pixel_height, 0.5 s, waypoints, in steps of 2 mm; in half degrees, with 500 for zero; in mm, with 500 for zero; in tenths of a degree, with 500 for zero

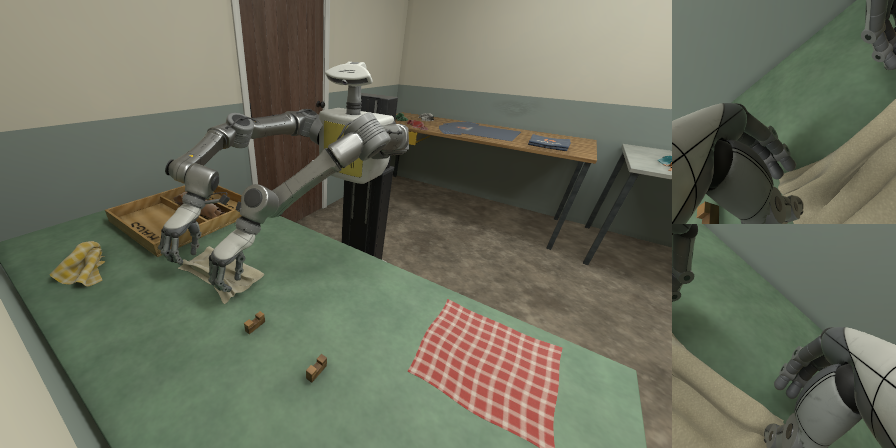R -431 540 736, -4 100 -7, -46 -8 -88, 37, tips 14 25 134, 25 79 135, 7 79 135, -11 77 131. L -272 546 637, -1 100 -2, 63 2 77, 27, tips 15 -29 134, 25 -72 136, 7 -72 135, -12 -73 131. Base. Camera 1410, 1 50 87, 100 -3 0

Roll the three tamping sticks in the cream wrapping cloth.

R186261423501501499487t501505500i500493500m500493500r500494500 L228286420502500499499t500500500i500500500m500500500r500501500 B500500500
